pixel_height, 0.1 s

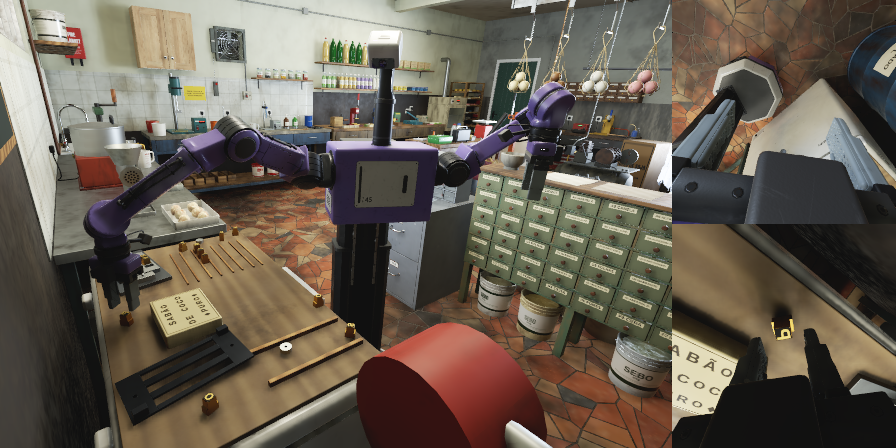R -488 491 722, 0 100 0, -99 0 14, 40. L 502 224 873, 0 100 -1, -33 -1 -94, 94. Base. Camera 562, 1 36 93, 100 -3 0

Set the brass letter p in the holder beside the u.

R124303067500500500494 L530189338 B500500500
